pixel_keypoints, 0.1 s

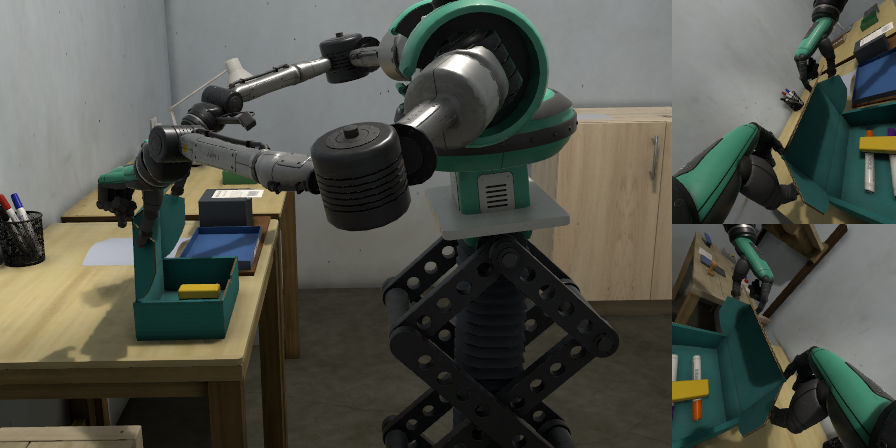R -317 -51 1455, -25 97 8, -62 -10 -78, 26, tips 15 18 125, 15 75 125, 7 44 75, -10 40 66, -21 39 60. L -313 8 1242, -24 86 44, 64 49 -60, 27, tips 14 -18 125, 15 -76 126, 6 -43 74, -10 -40 66, -21 -39 60. Base. Camera 520, -2 -96 -27

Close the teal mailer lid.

R341360494336459491317455496t500501500i500500500m500500500r500500500l500500500 L312399507310512509294493505t501500500i500500500m500500500r500500500l500500500 B500500500
